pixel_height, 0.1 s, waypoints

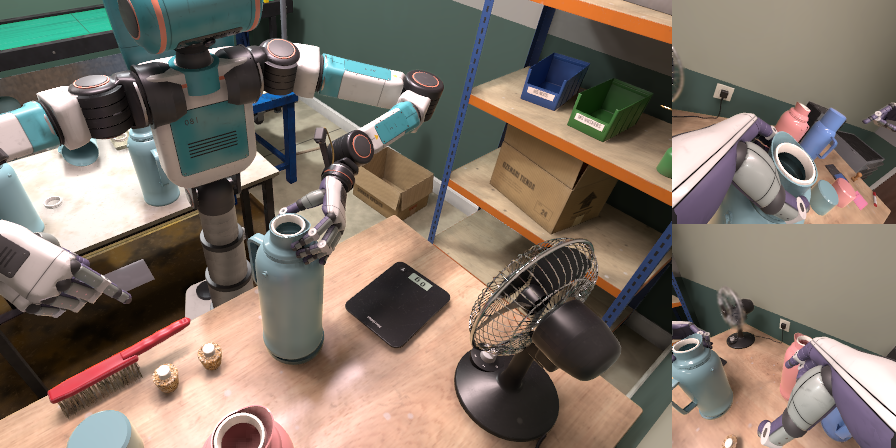R -291 458 385, 31 86 41, 80 0 -60, 50, tips 14 0 122, 15 95 121, 6 36 87, -9 32 79, -18 32 70. L -60 553 575, -80 38 -47, -51 0 86, 65, tips 14 -1 122, 21 -78 123, 5 -84 123, -13 -91 120, -28 -102 98. Camera 881, 2 67 74, 100 -3 0

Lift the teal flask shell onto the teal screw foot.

R100278423499499500501t500500500i500500500m500500500r500500499l500500501 L292236324500499500486t501494500i499504501m499501500r500502500l500499500
